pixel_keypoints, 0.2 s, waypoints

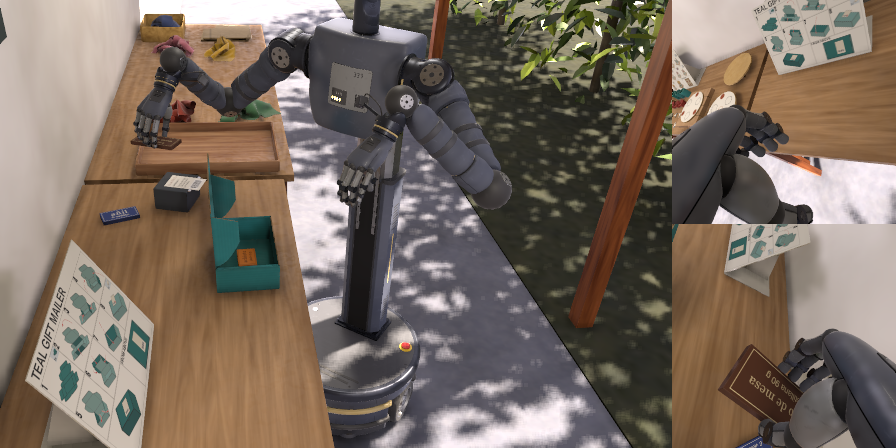R -497 -239 1776, -16 84 52, -26 48 -84, 50, tips 16 14 124, 21 79 125, 4 79 126, -13 74 122, -28 75 109. L 49 -73 1439, -5 85 53, 71 -34 62, 68, tips 15 -5 125, 21 -88 126, 4 -88 126, -13 -89 122, -27 -90 108. Base. Camera 1062, 5 -85 -53

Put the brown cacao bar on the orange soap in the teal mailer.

R351303430356362430343372437t500524495i500487498m501491498r500497500l500500500 L524379500534441501506460498t500500500i500500500m500500500r500500500l500500500 B500500500
